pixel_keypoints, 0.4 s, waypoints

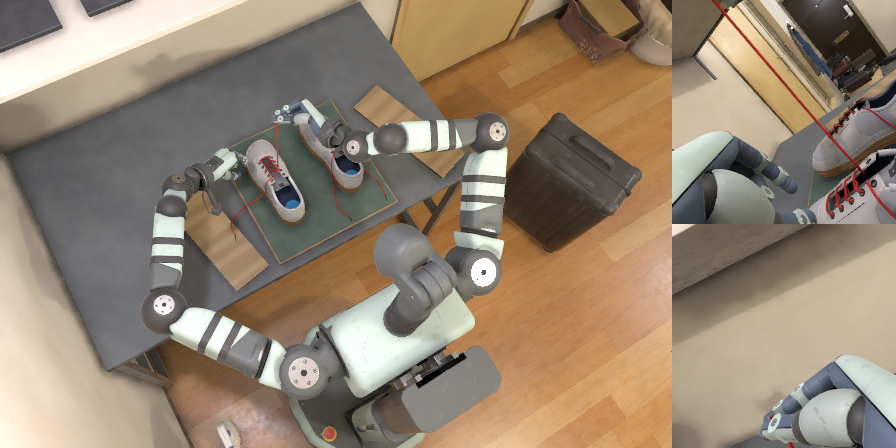R -132 -234 1274, -98 15 16, -9 -94 34, 0, tips 12 37 105, 14 43 106, 5 37 54, -8 36 48. L -238 -138 1443, 33 9 94, -51 86 9, 8, tips 12 -24 105, 13 -54 105, 6 -36 62, -8 -34 56. Base. Camera 2260, 6 -35 -94

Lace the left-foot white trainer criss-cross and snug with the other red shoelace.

R492329504t502510496i501490497m500500500r500500500 L370418488403428482404416482t500500500i500500500m500500499r500500499 B500499500
